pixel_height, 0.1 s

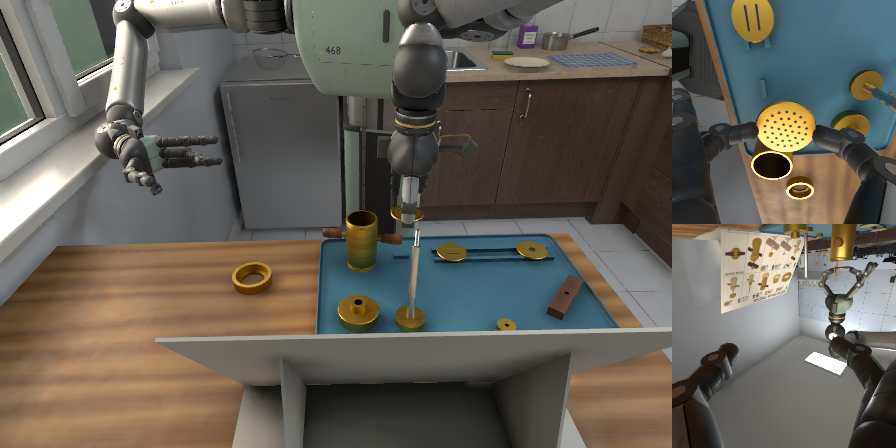R -313 339 714, 76 0 -65, 65 0 76, 86, tips 0 -53 145, 23 102 129, 0 51 146, -23 102 129. L 108 377 604, -1 100 1, -15 0 -99, 46, tips 0 34 130, 23 -88 141, 0 -29 132, -23 -78 145. Base. Camera 505, -2 55 84, 100 3 0

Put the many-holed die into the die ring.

R173169166500500500500t500499500m500500500 L381200133501500500485t500494498i500499499m500509497r500500500 B500500500
